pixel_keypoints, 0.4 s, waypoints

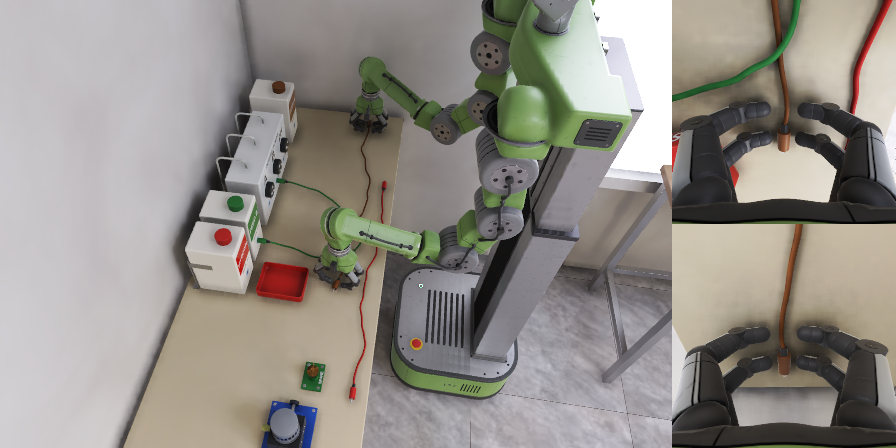R 115 -338 1828, 0 59 81, -99 -11 9, 26, tips 18 -21 131, 18 21 130, -18 21 130, -18 -21 130. L 8 157 1449, 0 63 78, 93 29 -23, 25, tips 19 20 130, 18 -21 131, -18 -20 131, -18 21 131. Base. Camera 1242, -1 -61 -79

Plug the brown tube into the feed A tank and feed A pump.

R533320502536359502527358502t500500500i500500500m500500500r500499500 L502546503510587502493578503i500500500m500500500r500500500 B500500500
